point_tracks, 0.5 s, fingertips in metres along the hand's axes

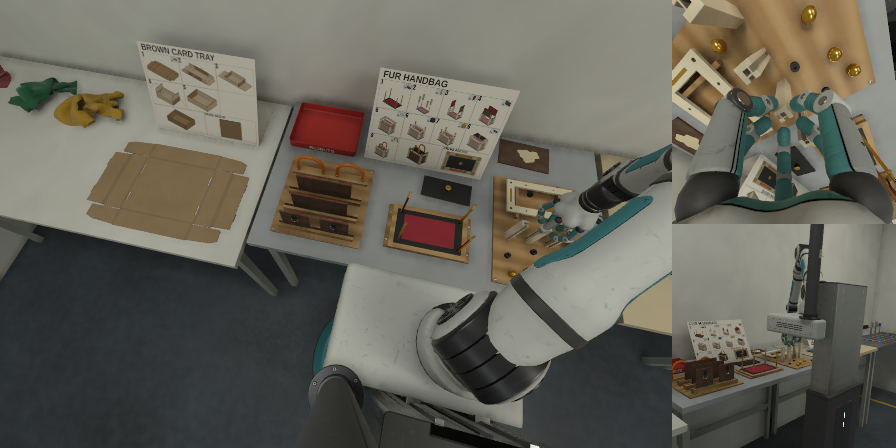R 619 6 884, 0 39 92, -98 -18 7, 33, tips 0 -25 146, 24 -7 146, 14 20 146, -14 20 146, -24 -8 146. Base. Camera 938, 0 -39 -92
0: (580.5, 207.1, 0.773)
1: (559.3, 226.9, 0.882)
2: (540.2, 223.5, 0.886)
3 thumb: (0.000, -0.025, 0.146)
4 index: (0.024, -0.007, 0.146)
5 middle: (0.014, 0.020, 0.146)
6 ring: (-0.014, 0.020, 0.146)
7 little: (-0.024, -0.008, 0.146)
base: (0.000, 0.000, 0.000)

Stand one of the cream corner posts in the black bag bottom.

0: (575.3, 210.3, 0.790)
1: (555.2, 229.3, 0.899)
2: (536.3, 226.0, 0.903)
3 thumb: (0.000, -0.024, 0.146)
5 middle: (0.015, 0.020, 0.146)
6 ring: (-0.015, 0.020, 0.146)
